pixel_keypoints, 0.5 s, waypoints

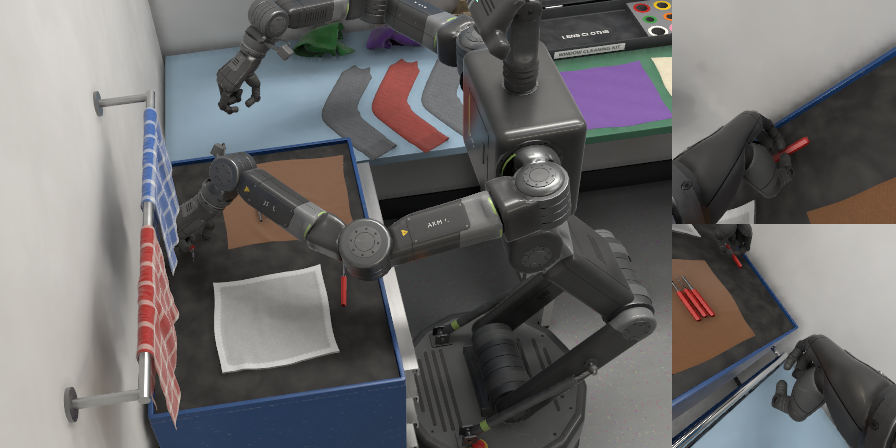R -215 -262 2007, 6 69 72, -84 42 -33, 8, tips 18 30 107, 18 64 108, 7 43 74, -9 40 65, -21 39 59. L -298 44 1797, 1 70 71, 98 -16 15, 0, tips 18 -35 106, 19 -56 108, 7 -44 64, -10 -42 57, -22 -41 52. Base. Camera 2286, -6 -69 -72

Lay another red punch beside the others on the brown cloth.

R398265500410326500402331501t500500500i500501500m500500500r500500500l500500500 L386418528397480526391482527t501496498i500504498m500500500r500500500l500500500 B500500500
